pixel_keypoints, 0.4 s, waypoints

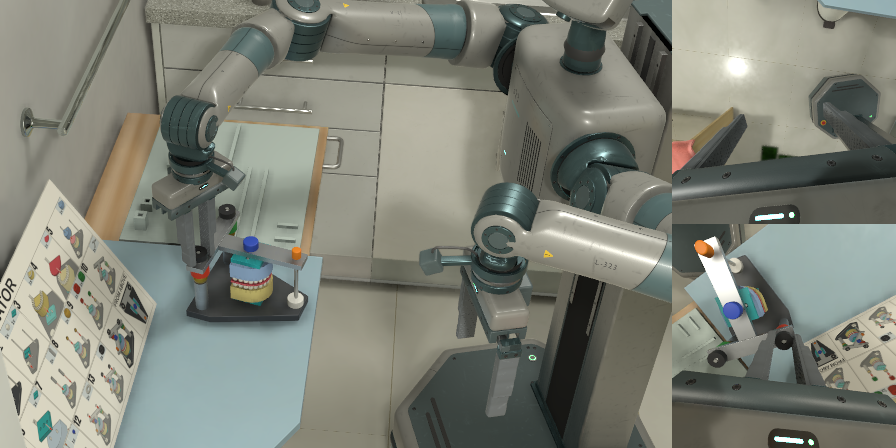R -225 46 1744, -3 76 65, -69 45 -56, 29. L 193 191 1422, -3 76 65, -19 -65 74, 128. Base. Camera 1319, 3 -76 -65

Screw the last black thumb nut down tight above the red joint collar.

R358456500382535497344546503 L653617500627652500659775500 B500500500
